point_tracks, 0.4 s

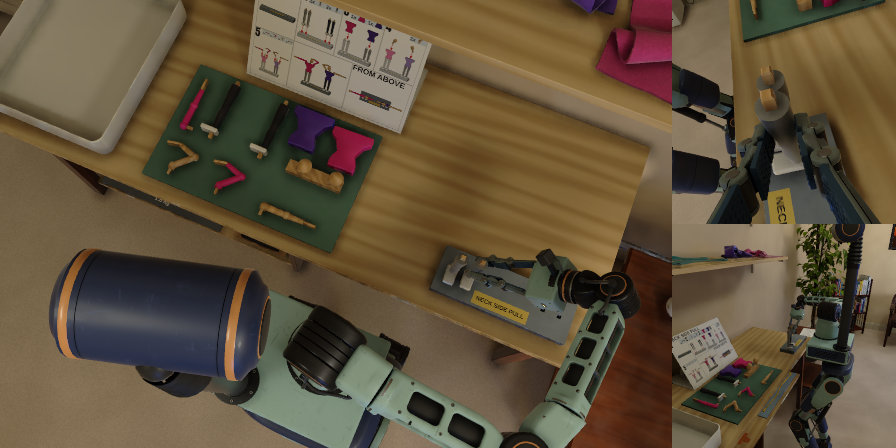R 312 96 1361, -70 -12 71, 40 -89 25, 22. Base. Camera 1481, 0 -27 -96
0: (535.3, 278.7, 1.276)
1: (479.6, 277.7, 1.356)
2: (486.4, 259.7, 1.366)
base: (0.000, 0.000, 0.000)

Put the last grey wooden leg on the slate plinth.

0: (533.9, 279.6, 1.284)
1: (480.4, 273.8, 1.367)
2: (483.6, 265.3, 1.372)
